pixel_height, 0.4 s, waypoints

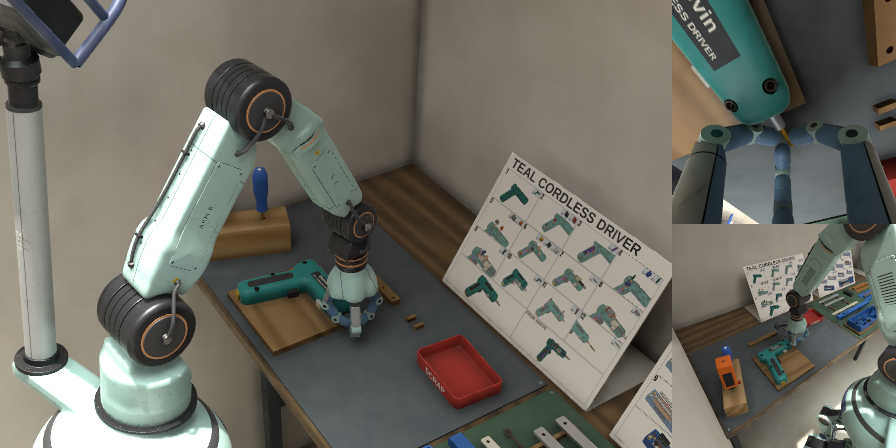R 33 1244 1349, 4 100 -6, 91 -6 -41, 11, tips 0 -14 132, 13 8 132, -11 4 132. Base. Camera 1263, 0 59 80, 100 0 0

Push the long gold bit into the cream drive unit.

R353327019500500500507t500497501i502501500m496504501 B500500500
